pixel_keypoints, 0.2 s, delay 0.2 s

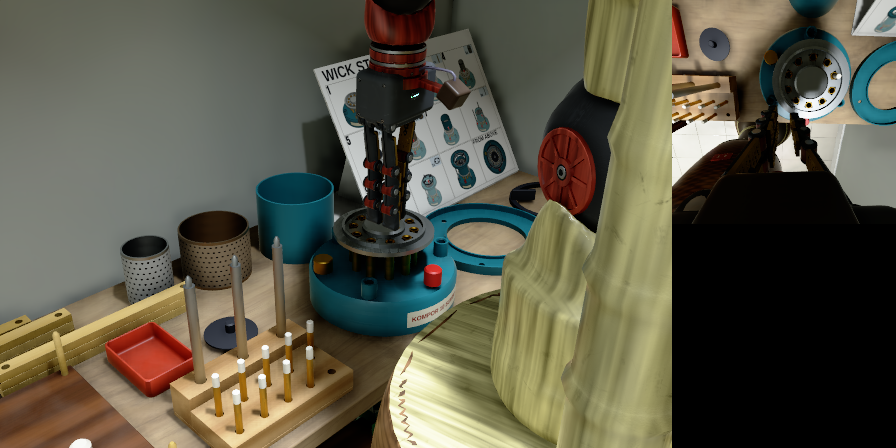R 68 -21 872, 0 88 48, 66 -36 66, 18. Camera 564, -1 -89 -46

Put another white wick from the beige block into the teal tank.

R512408425502560427521541431
